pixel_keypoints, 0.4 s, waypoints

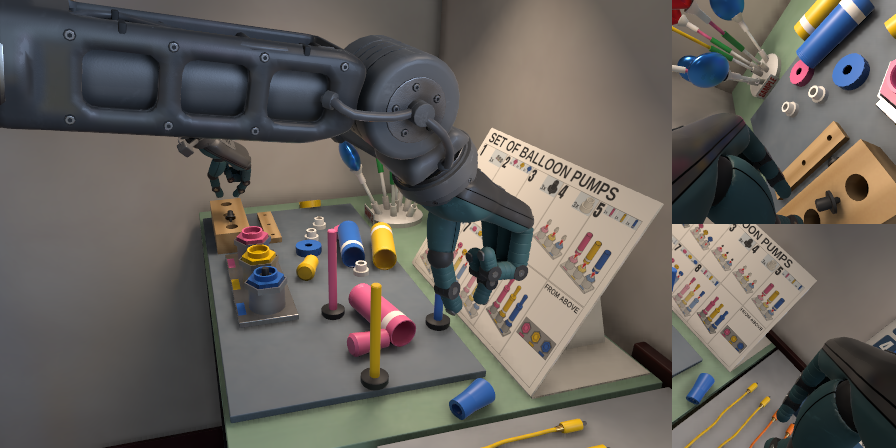R 122 66 541, 1 93 38, 86 -20 47, 8, tips 15 31 124, 15 64 126, 7 43 74, -10 40 66. L -224 -67 1221, -21 73 65, -93 5 -36, 8, tips 15 -30 124, 15 -64 125, 7 -43 74, -10 -40 66. Base. Camera 1285, -1 -92 -38

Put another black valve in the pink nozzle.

R641419502618611500643599504t500499500i500500500m500500500r500500499 L397376522385456501401455504t500499500i500500500m500500500r500500500 B500500500
